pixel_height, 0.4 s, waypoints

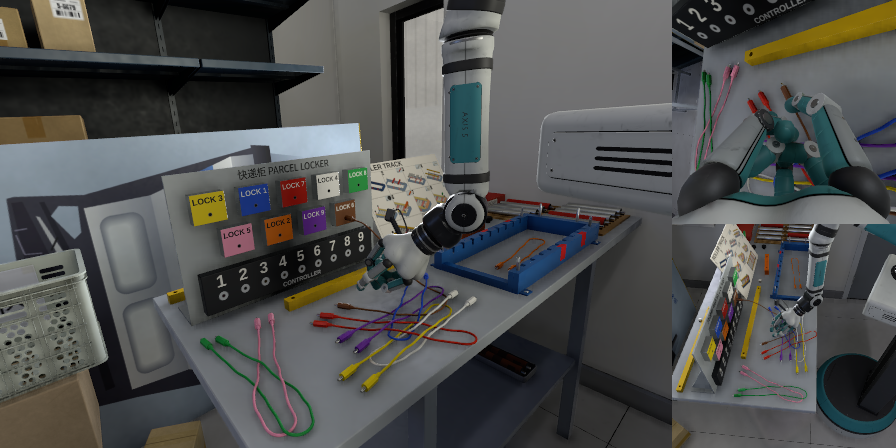R 44 319 669, -69 66 30, 60 75 -27, 23, tips 0 15 125, 15 -6 146, -14 -20 78, 11 -15 100, -15 -5 147. Base. Camera 386, -2 27 96, 100 7 0

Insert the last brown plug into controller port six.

R365287058501499500508t500513480i500499500m502503515r501497493l500500500 B500500500
